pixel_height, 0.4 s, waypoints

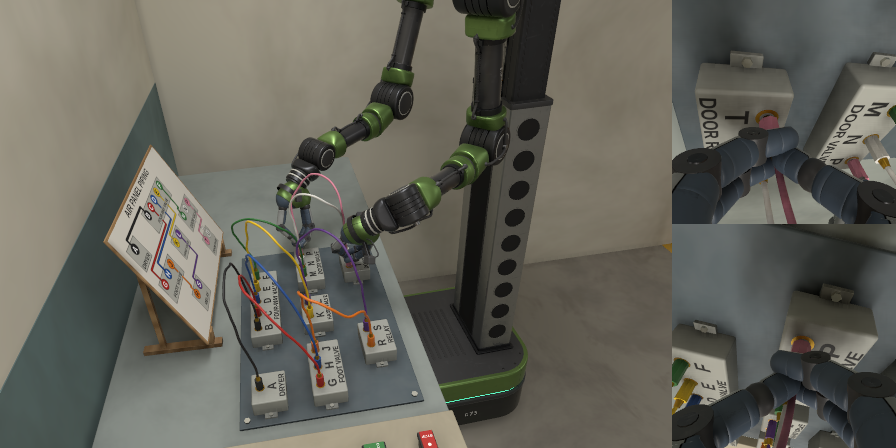R -146 743 1083, 0 86 -51, 90 22 37, 0, tips 0 1 139, 12 0 143, -12 11 148. L -16 743 1014, -31 86 40, -94 -22 -26, 0, tips 0 1 140, 12 0 143, -12 -11 147. Base. Camera 822, -3 54 84, 100 6 0

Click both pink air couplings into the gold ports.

R295246061501500501501t500518488i500484490m500470483 L345261061498500500500t500492496i500506497m500519492 B500500500
